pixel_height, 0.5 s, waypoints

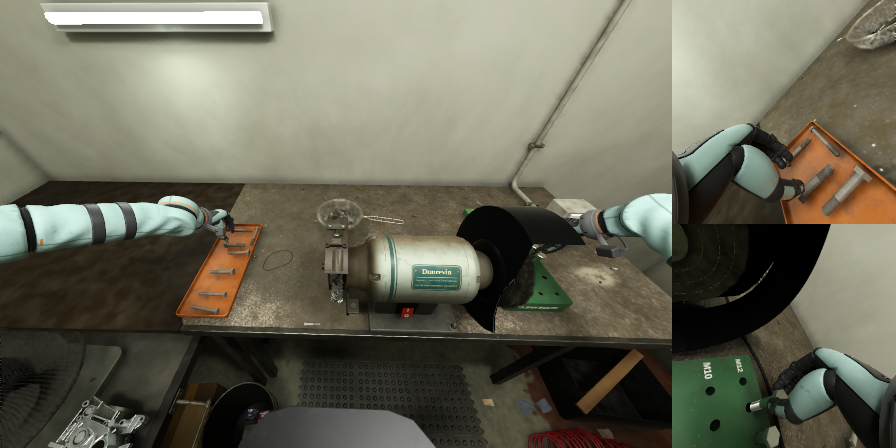R 512 440 386, 2 100 3, -49 -2 87, 10, tips 12 28 104, 18 48 105, 3 53 106. L -329 485 479, 1 100 10, -2 10 -99, 25, tips 12 -20 105, 18 -58 106, 4 -58 106. Base. Head 2 40. Camera 551, 0 68 73, 100 0 0

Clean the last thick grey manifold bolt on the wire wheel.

R533245111500500500490t499511496i500496499m501491496 L227232066500500500501t500500500i500500500m500500500 B500500500
